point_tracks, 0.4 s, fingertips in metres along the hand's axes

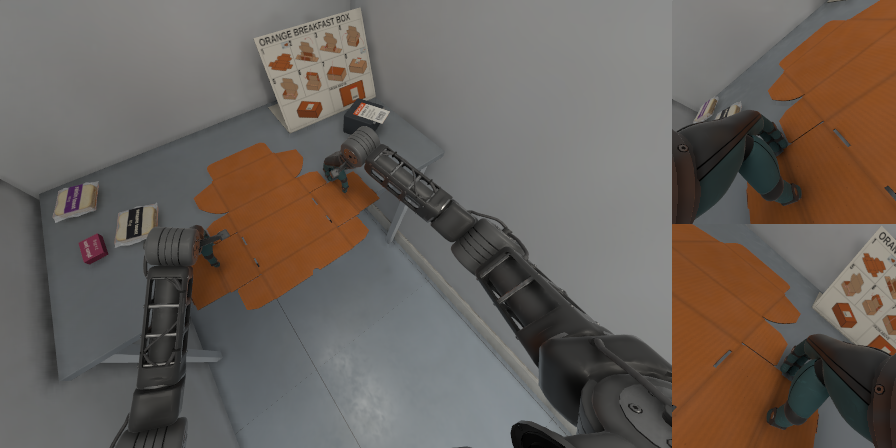R 4 -135 787, 10 56 82, -59 -64 50, 59, tips 14 9 124, 21 81 125, 4 84 125, -12 85 122. L -344 80 664, 3 58 81, 58 65 -49, 59, tips 15 -9 124, 21 -82 126, 4 -84 125, -12 -85 122. Base. Camera 1436, 0 -50 -87
0: (332.3, 152.5, 0.688)
1: (343.6, 188.6, 0.768)
2: (329.3, 175.3, 0.807)
3 thumb: (0.014, 0.009, 0.124)
4 index: (0.021, 0.081, 0.125)
5 middle: (0.004, 0.084, 0.125)
6 ring: (-0.012, 0.085, 0.122)
10: (187.5, 227.4, 0.567)
11: (215.3, 262.7, 0.645)
12: (206.0, 242.2, 0.684)
13 thumb: (0.015, -0.009, 0.124)
14 index: (0.021, -0.082, 0.126)
15 middle: (0.004, -0.084, 0.125)
16 ring: (-0.012, -0.085, 0.122)
base: (0.000, 0.000, 0.000)

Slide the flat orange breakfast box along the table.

0: (332.1, 152.7, 0.684)
1: (344.0, 189.4, 0.762)
2: (328.7, 175.4, 0.804)
3 thumb: (0.015, 0.006, 0.124)
4 index: (0.022, 0.089, 0.125)
5 middle: (0.004, 0.087, 0.125)
6 ring: (-0.012, 0.087, 0.122)
10: (186.0, 227.9, 0.564)
11: (214.8, 263.9, 0.640)
12: (205.1, 242.1, 0.682)
13 thumb: (0.015, -0.004, 0.124)
14 index: (0.021, -0.089, 0.125)
15 middle: (0.004, -0.090, 0.125)
16 ring: (-0.012, -0.090, 0.122)
